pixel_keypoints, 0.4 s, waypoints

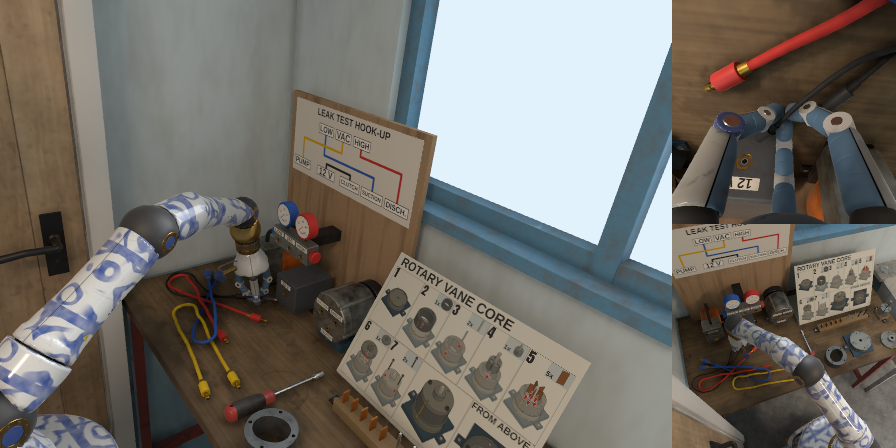R -207 192 1252, 5 88 48, -23 -46 86, 4, tips 0 -9 147, 9 5 146, -9 5 147. Base. Camera 1536, 10 -91 -41

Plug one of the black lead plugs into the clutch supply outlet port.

R412549487419611488419605483t500506500i494496501m507496500
